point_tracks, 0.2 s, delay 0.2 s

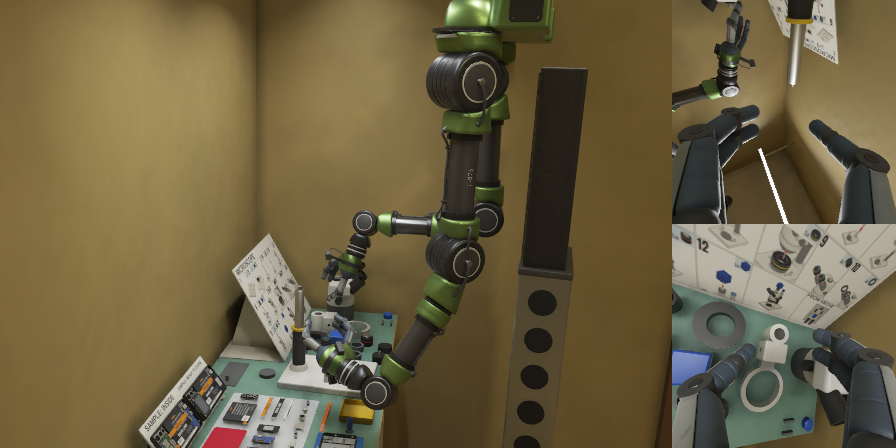R -20 192 1961, -52 65 55, -10 -69 71, 63, tips 0 -40 146, 12 39 147, -12 39 147. L -31 243 1559, -28 -58 76, -94 -1 -34, 54, tips 0 36 145, 12 -35 146, -12 -35 146. Base. Camera 1591, 3 -97 -23
0: (349.3, 261.6, 1.895)
1: (329.6, 295.9, 1.932)
2: (327.1, 275.4, 1.991)
3: (0.000, -0.040, 0.146)
4: (0.012, 0.039, 0.147)
5: (-0.012, 0.039, 0.147)
10: (335.8, 359.2, 1.467)
11: (307.7, 323.3, 1.546)
12: (336.5, 321.8, 1.572)
13: (0.000, 0.036, 0.145)
14: (0.012, -0.035, 0.146)
15: (-0.012, -0.035, 0.146)
base: (0.000, 0.000, 0.000)

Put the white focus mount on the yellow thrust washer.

0: (343.9, 261.5, 1.941)
1: (327.2, 297.5, 1.969)
2: (333.6, 282.8, 2.040)
3: (0.000, -0.041, 0.146)
4: (0.012, 0.040, 0.147)
10: (335.7, 359.2, 1.467)
11: (307.6, 323.3, 1.546)
12: (336.5, 321.8, 1.572)
13: (0.000, 0.037, 0.145)
